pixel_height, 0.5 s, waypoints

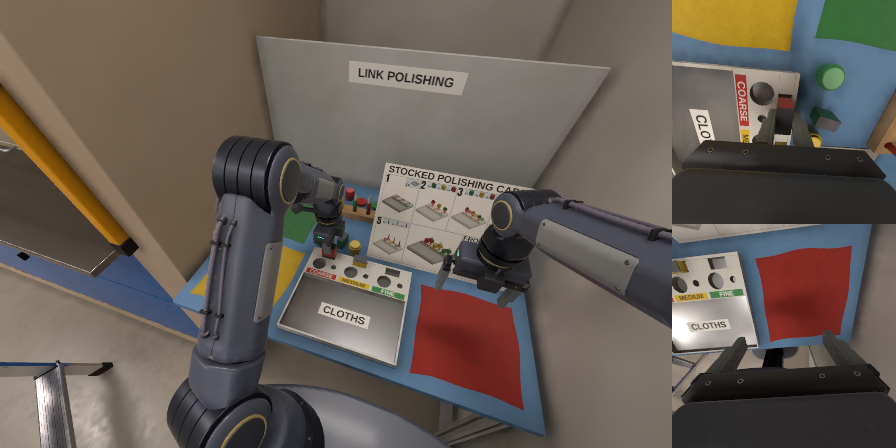R 271 495 278, 0 100 1, 95 0 -32, 110. L -21 645 514, 0 100 0, 32 0 95, 21. Base. Camera 718, 0 73 69, 100 0 0

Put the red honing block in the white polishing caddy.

R469291223 L328248061500500500479
